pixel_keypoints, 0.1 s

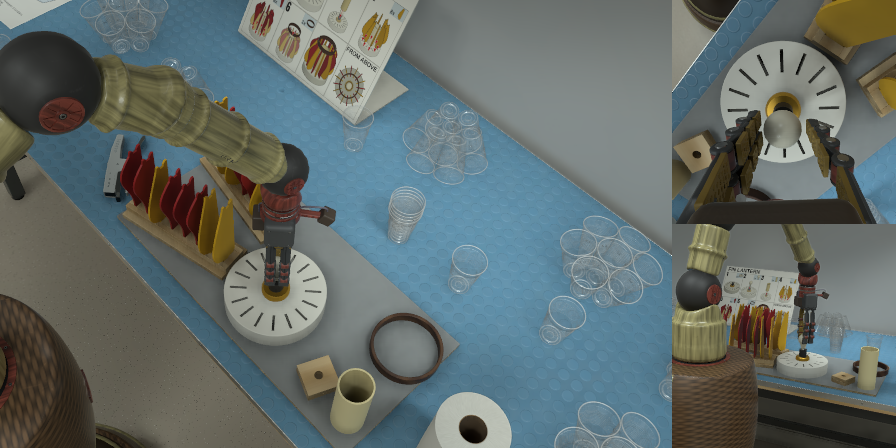R -110 75 1314, -10 58 81, 0 -81 58, 52. Base. Camera 2096, 9 -58 -81

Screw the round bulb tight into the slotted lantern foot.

R443503500445582501437535499
